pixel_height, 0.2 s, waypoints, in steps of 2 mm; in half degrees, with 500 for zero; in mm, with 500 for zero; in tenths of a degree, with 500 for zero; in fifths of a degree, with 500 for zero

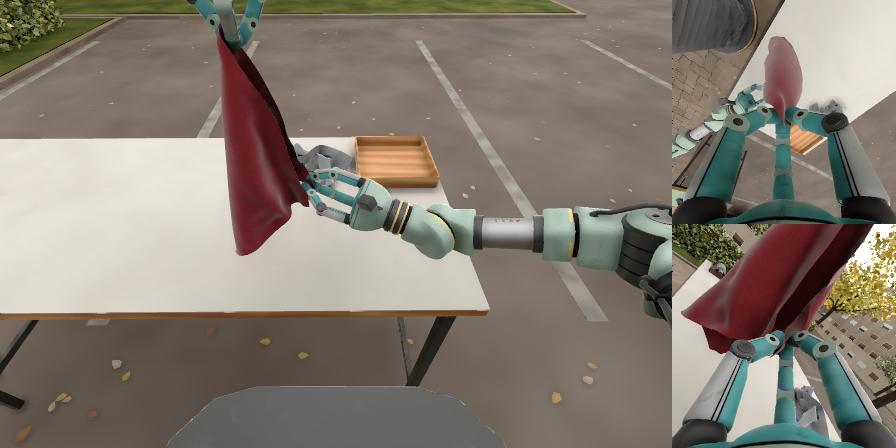R -48 356 452, -93 -15 35, 37 -23 90, 0, tips 0 -7 148, 6 5 148, -5 6 148. L -127 114 445, 0 100 0, -93 0 36, 0, tips 0 10 145, 7 -5 144, -4 -4 144. Base. Head 0 45. Camera 1396, 0 71 70, 100 0 0

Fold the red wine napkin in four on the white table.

R314175524500505488507t500515492i483489488m517487488 L233033642500509500499t500493496i491506494m508506494 B500500500 E500500
